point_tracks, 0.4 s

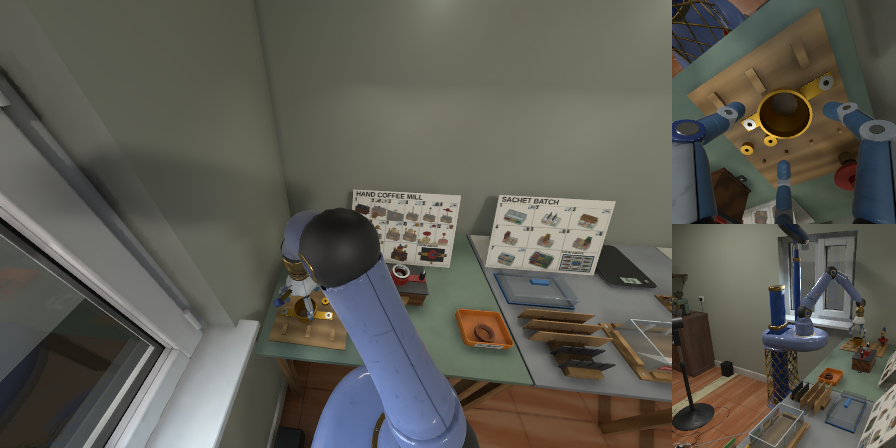R -101 249 750, 0 75 67, -41 -61 68, 97, tips 0 -57 147, 49 29 146, -49 28 147. Base. Head 0 42. Camera 783, 0 -74 -67
0: (300.0, 277.9, 0.670)
1: (309.9, 315.5, 0.710)
2: (298.4, 285.4, 0.790)
3: (0.000, -0.057, 0.147)
4: (0.049, 0.029, 0.146)
5: (-0.049, 0.028, 0.147)
base: (0.000, 0.000, 0.000)
head: (0.000, 0.731)

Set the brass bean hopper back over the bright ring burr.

0: (299.4, 279.8, 0.675)
1: (309.4, 317.1, 0.714)
2: (298.0, 286.9, 0.795)
3: (0.000, -0.058, 0.147)
head: (-0.001, 0.730)
